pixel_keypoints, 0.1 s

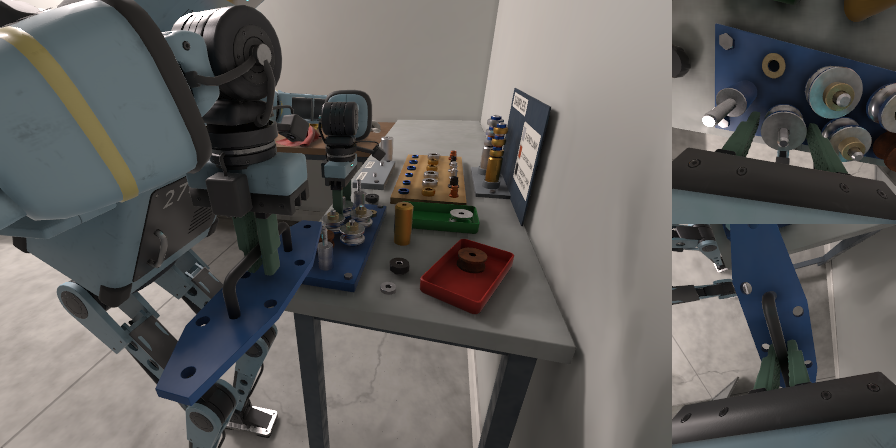R -84 42 380, 4 89 46, 96 10 -28, 12. L 17 -40 811, 4 89 45, -29 44 -85, 62. Base. Camera 374, -4 -89 -45

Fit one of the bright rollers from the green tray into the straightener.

R407393495417546491433550500 L504382482 B500500500
